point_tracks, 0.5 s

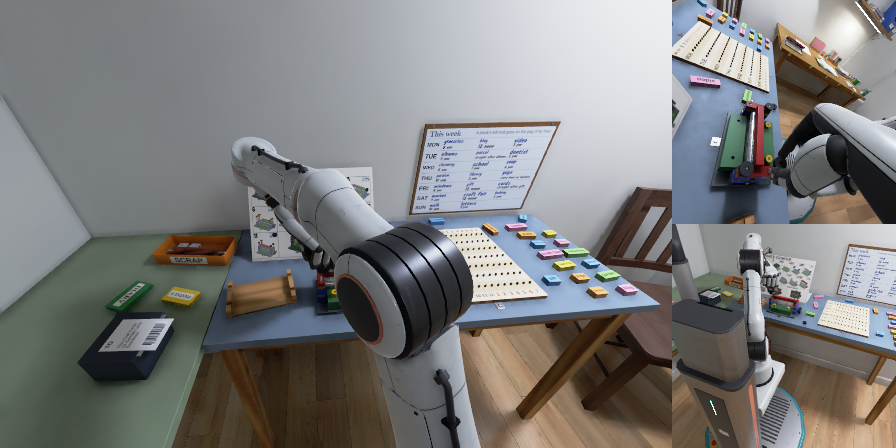R -37 103 645, 0 84 54, 94 19 -30, 7, tips 22 47 176, 22 87 178, 10 64 89, -14 60 80, -31 60 73. Base. Camera 577, 0 -84 -54
0: (318.6, 223.7, 0.581)
1: (315.5, 262.6, 0.649)
2: (325.3, 265.1, 0.641)
3: (0.022, 0.047, 0.176)
4: (0.022, 0.087, 0.178)
5: (0.010, 0.064, 0.089)
6: (-0.014, 0.060, 0.080)
7: (-0.031, 0.060, 0.073)
base: (0.000, 0.000, 0.000)

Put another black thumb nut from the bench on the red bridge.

0: (317.6, 223.5, 0.581)
1: (315.5, 262.6, 0.649)
2: (322.8, 264.5, 0.643)
3: (0.022, 0.059, 0.173)
4: (0.024, 0.075, 0.174)
6: (-0.015, 0.060, 0.080)
7: (-0.031, 0.060, 0.072)
